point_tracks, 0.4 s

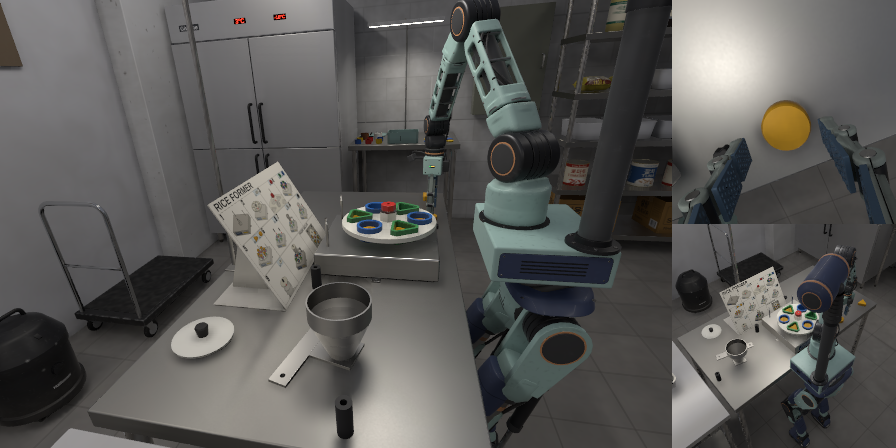R 344 -67 1266, 5 92 38, 36 -37 86, 67. Base. Camera 502, -6 -92 -38
0: (432.4, 171.6, 1.220)
1: (429.1, 208.3, 1.229)
2: (432.1, 200.4, 1.303)
base: (0.000, 0.000, 0.000)

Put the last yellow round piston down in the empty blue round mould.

0: (431.2, 179.7, 1.235)
1: (427.9, 216.0, 1.243)
2: (430.9, 207.7, 1.318)
